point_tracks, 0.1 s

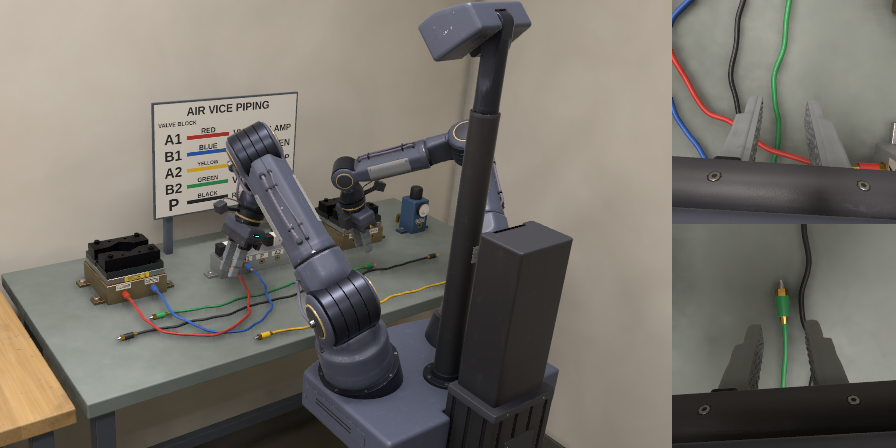R 72 55 1969, 22 81 54, 57 35 -74, 32. L -252 107 1748, -36 92 15, -57 -34 75, 32. Base. Camera 861, 7 -92 -38
0: (353.0, 206.5, 1.904)
1: (356.3, 240.0, 1.989)
2: (368.1, 247.2, 1.950)
10: (245.6, 221.3, 1.729)
11: (223.3, 263.9, 1.767)
12: (233.5, 272.5, 1.728)
base: (0.000, 0.000, 0.000)

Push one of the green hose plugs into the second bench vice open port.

0: (355.6, 216.6, 1.924)
1: (358.6, 249.7, 2.008)
2: (370.3, 257.0, 1.969)
10: (245.8, 221.3, 1.730)
11: (223.4, 263.8, 1.768)
12: (233.6, 272.5, 1.728)
